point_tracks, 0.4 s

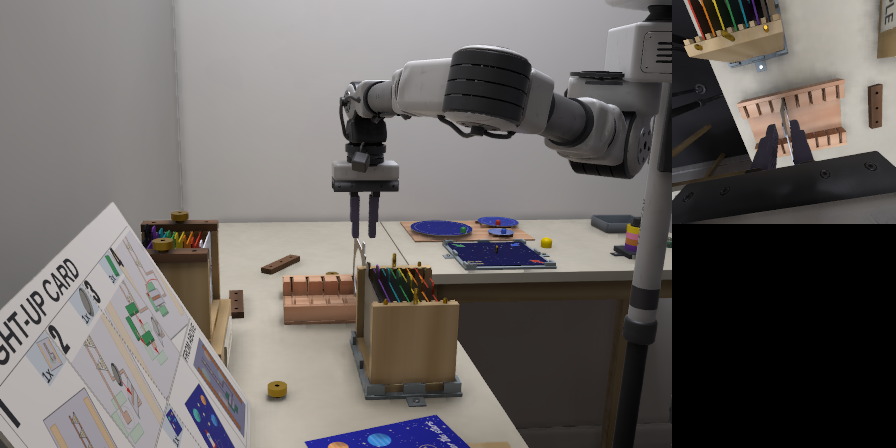R 49 11 1175, -1 97 23, -100 1 -9, 18. Base. Camera 454, 1 -97 -24
0: (364.3, 161.6, 1.147)
1: (373.5, 229.4, 1.176)
2: (352.0, 229.6, 1.173)
base: (0.000, 0.000, 0.000)

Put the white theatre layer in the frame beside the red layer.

0: (364.3, 165.7, 1.149)
1: (373.3, 233.2, 1.179)
2: (351.8, 233.4, 1.176)
